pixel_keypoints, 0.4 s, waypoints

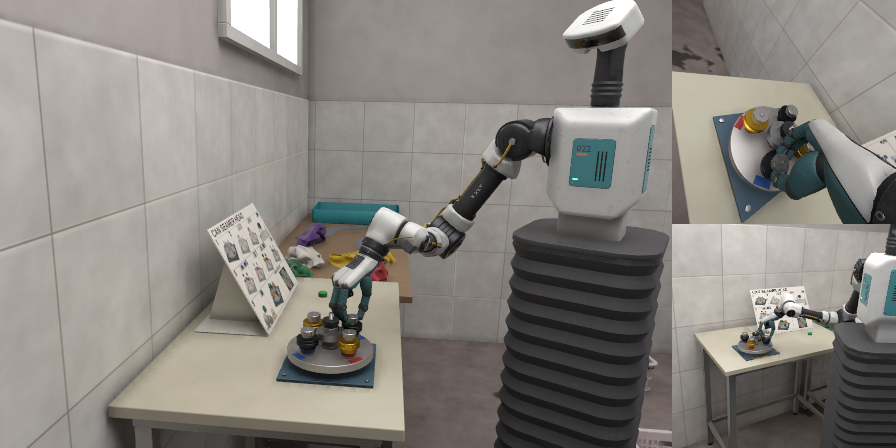R 38 208 1154, -1 98 19, -85 10 -52, 23, tips 16 29 124, 24 67 125, 6 67 125, -10 41 57, -22 42 51. Base. Camera 1379, 2 -98 -20

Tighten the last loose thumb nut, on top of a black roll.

R516560499520637485510634514t501509498i499496499m500495498r500502499l500500500 B500500500
